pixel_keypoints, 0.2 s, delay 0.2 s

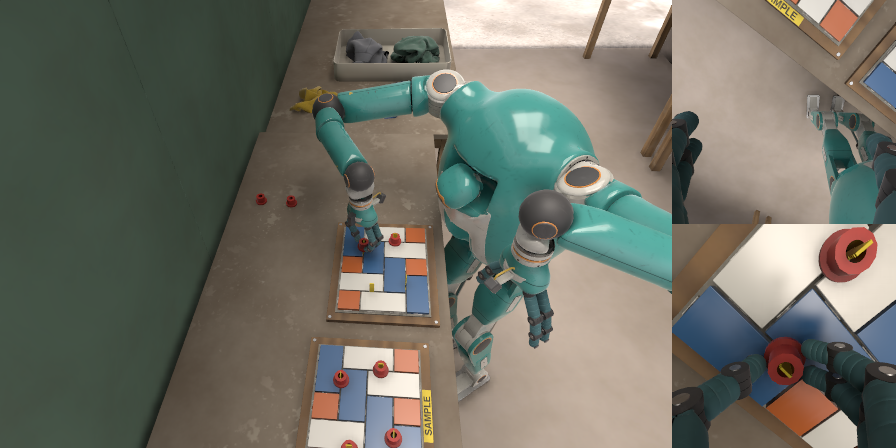R 77 48 1256, 9 69 72, 70 47 -54, 27, tips 0 -23 146, 12 22 146, -12 21 146. L 315 149 822, 5 69 72, -46 -62 63, 126, tips 0 75 145, 12 -74 147, -12 -74 147. Base. Camera 995, -5 -69 -72

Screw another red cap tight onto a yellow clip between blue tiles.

R524478500516526490536523510t500500500i500500500m500500500 L687559500 B500500500
